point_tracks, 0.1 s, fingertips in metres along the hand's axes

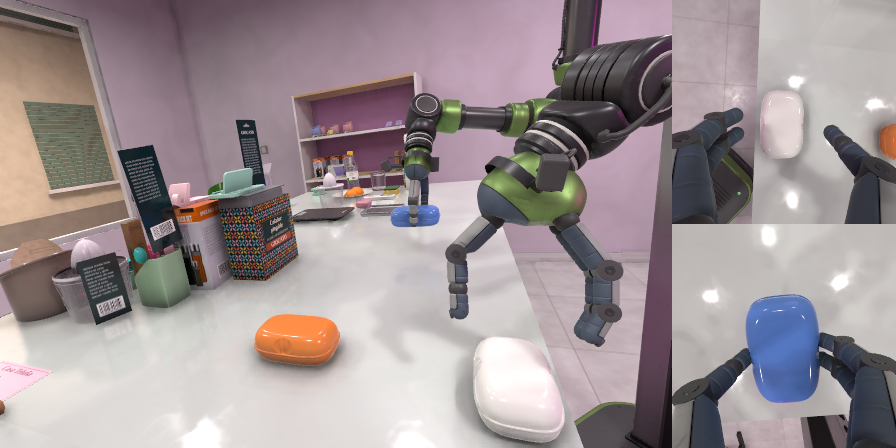R 188 -21 779, 5 96 27, 35 -27 90, 66, tips 0 -41 145, 12 42 147, -12 42 147. L 172 83 310, -14 98 -13, -91 -8 40, 88, tips 0 53 146, 12 -52 146, -12 -52 146. Camera 264, -12 -97 -23
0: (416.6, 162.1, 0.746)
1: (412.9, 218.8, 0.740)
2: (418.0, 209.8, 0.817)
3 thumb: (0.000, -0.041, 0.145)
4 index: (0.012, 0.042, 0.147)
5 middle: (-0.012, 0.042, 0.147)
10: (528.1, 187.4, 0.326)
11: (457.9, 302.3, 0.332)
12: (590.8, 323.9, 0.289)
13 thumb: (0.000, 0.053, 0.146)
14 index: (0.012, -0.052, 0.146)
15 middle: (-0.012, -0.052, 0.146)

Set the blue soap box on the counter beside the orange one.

0: (401.6, 166.1, 0.695)
1: (397.9, 226.2, 0.694)
2: (403.7, 217.8, 0.758)
3 thumb: (0.000, -0.030, 0.144)
4 index: (0.012, 0.032, 0.146)
5 middle: (-0.012, 0.032, 0.146)
10: (528.2, 187.5, 0.325)
11: (457.9, 302.5, 0.332)
12: (590.9, 324.1, 0.289)
13 thumb: (0.000, 0.054, 0.145)
